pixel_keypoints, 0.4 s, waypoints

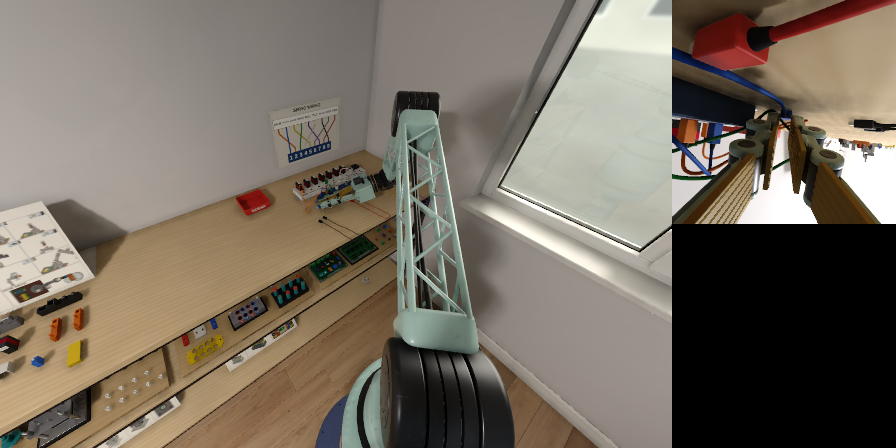R -57 -104 1180, -93 35 12, 17 67 -73, 12. Base. Camera 752, 0 -73 -68

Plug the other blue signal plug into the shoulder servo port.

R510454500487465496488469505 B500500500
